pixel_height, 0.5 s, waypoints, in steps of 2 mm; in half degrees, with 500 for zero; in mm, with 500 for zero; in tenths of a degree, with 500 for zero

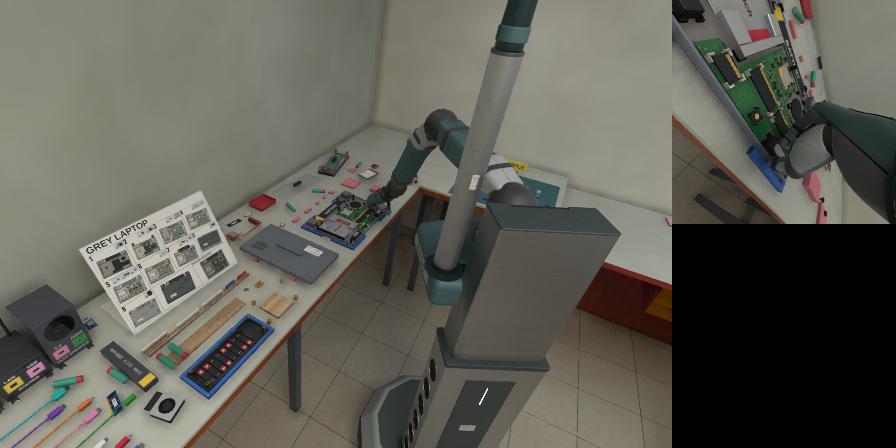R 237 909 1375, 32 88 35, -83 8 55, 9, tips 15 30 124, 15 63 125, 7 44 63. Base. Camera 1737, 3 58 81, 100 -5 0

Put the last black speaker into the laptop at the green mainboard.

R378207422500500500502t500499500i500505500m500500500 B500500501
